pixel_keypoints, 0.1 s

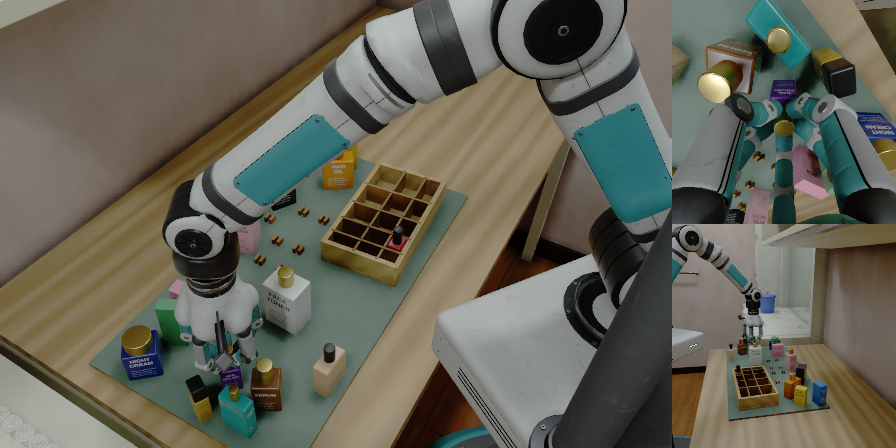R -152 177 834, -1 73 69, -77 -45 46, 17, tips 0 -17 147, 16 -5 147, 10 13 148, -10 13 147, -16 -5 148. Base. Camera 1545, 1 -73 -69

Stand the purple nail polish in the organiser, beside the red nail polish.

R379605500396694505385682495t500514492i481506488m488484487r512484487l520506487 B500500500
